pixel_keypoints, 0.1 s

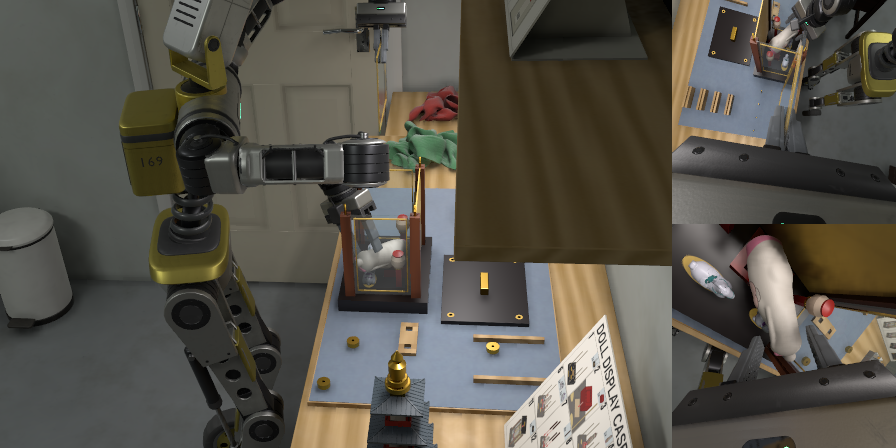R 63 49 1877, 39 89 22, 67 -11 -74, 58. L 102 -380 2016, -3 100 1, -99 -3 15, 3. Base. Camera 1186, -6 -84 -54

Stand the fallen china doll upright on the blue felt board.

R509469502519547502544542502 L545172500539251500546250500
